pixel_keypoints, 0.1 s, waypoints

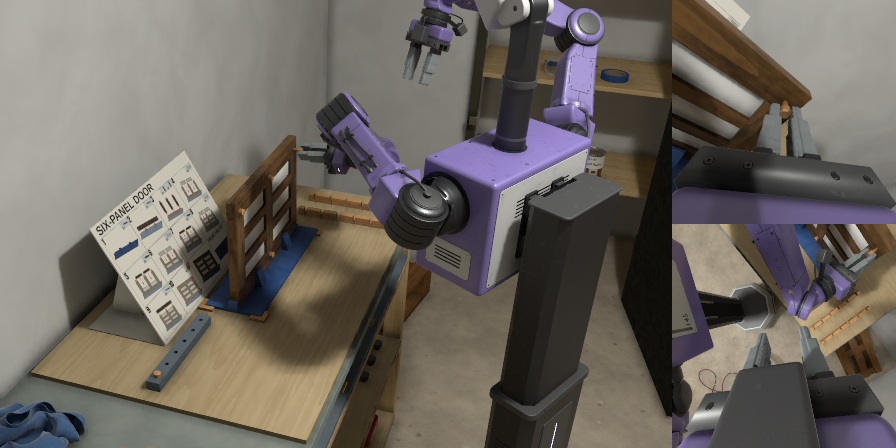R 188 -343 1794, -28 93 26, -69 -38 62, 40. L -80 -185 1972, -93 -9 36, 27 -83 48, 13. Base. Camera 1924, 3 -87 -49

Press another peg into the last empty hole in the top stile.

R595204500589285500570275500 L509395501467387499464396502 B500500501
